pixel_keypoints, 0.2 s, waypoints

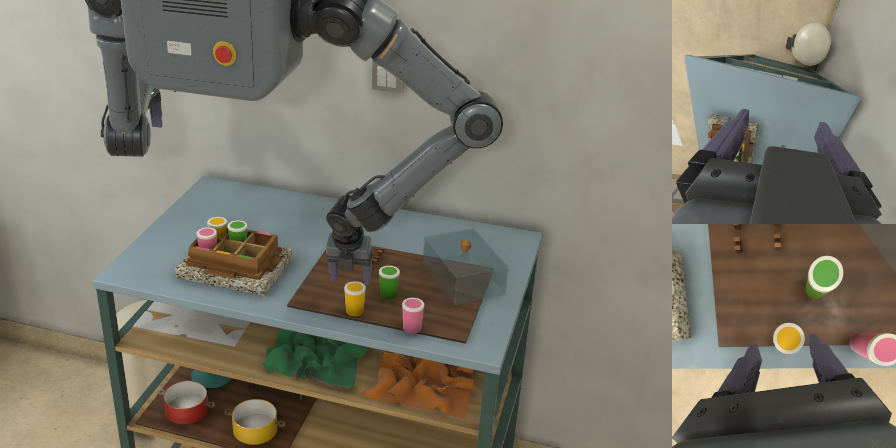R 35 120 2146, 6 67 74, 98 10 -16, 66. L -501 -250 2470, 1 87 50, 29 -48 83, 94. Base. Camera 1288, 0 -87 -50

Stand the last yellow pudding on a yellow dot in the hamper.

R514529498499576498535582498 L307296500322347500303372500 B500500500
